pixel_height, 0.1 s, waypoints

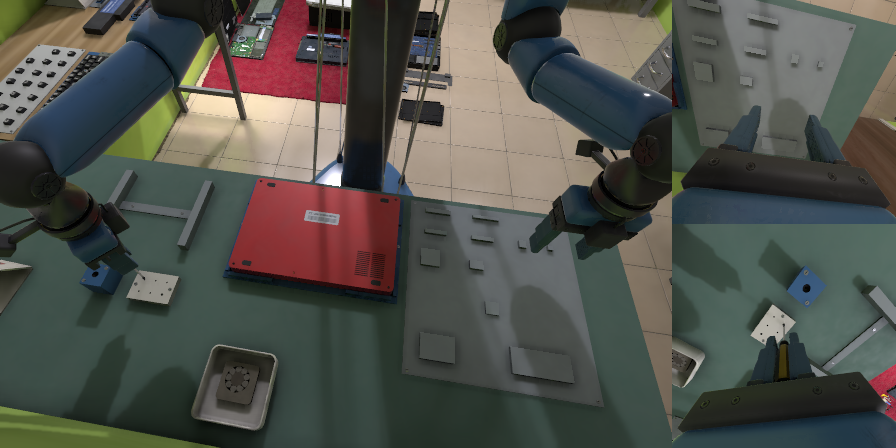R -346 541 252, 0 100 0, -64 0 77, 18. L 368 497 262, 0 100 0, 99 -1 -16, 63. Base. Camera 633, 1 86 52, 100 -2 0

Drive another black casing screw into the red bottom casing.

R121259094500500500483 L558245135501499501500 B500500500
